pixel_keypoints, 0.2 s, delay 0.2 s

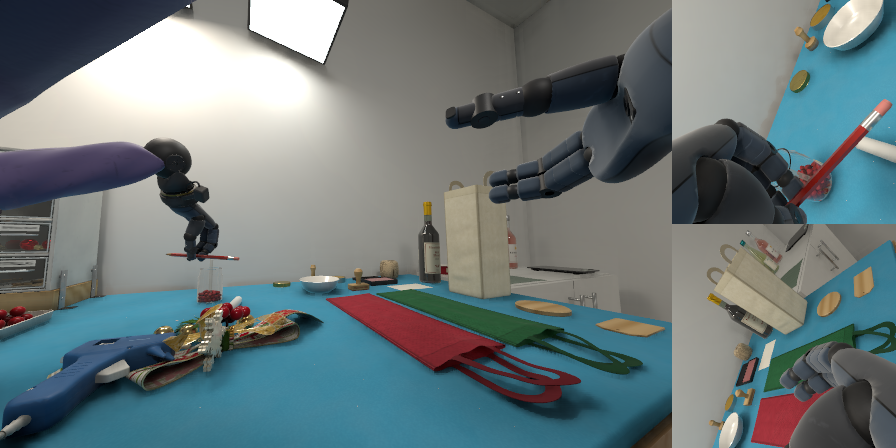R 136 -62 202, -64 13 76, 72 45 53, 83, tips 17 -11 104, 26 92 107, 7 92 107. L -306 65 489, -20 98 -5, -16 -8 -98, 1, tips 17 -31 105, 26 -48 106, 7 -48 106. Camera 145, 0 -100 8

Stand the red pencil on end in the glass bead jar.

R892265499625337499667442500 L387441527361510552365511538t502484494i500512494m500506497
